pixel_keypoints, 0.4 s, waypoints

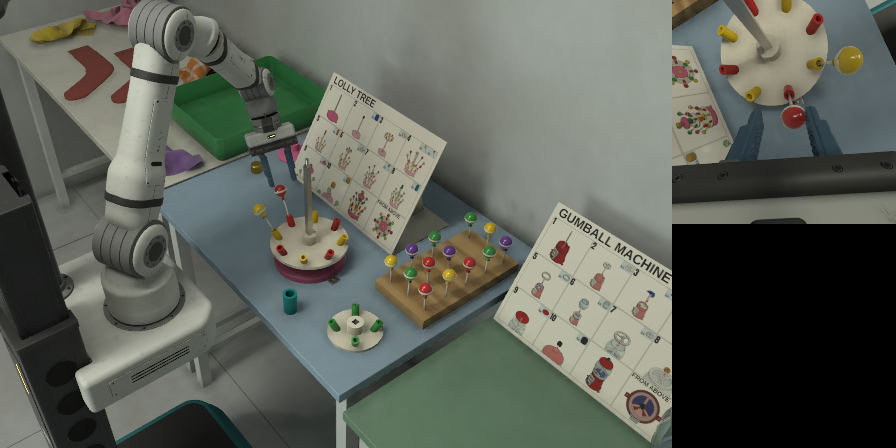R -126 -107 1738, 24 92 30, -94 30 -15, 43. Base. Camera 1191, 0 -77 -64

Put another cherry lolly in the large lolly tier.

R509370464522443475496447474
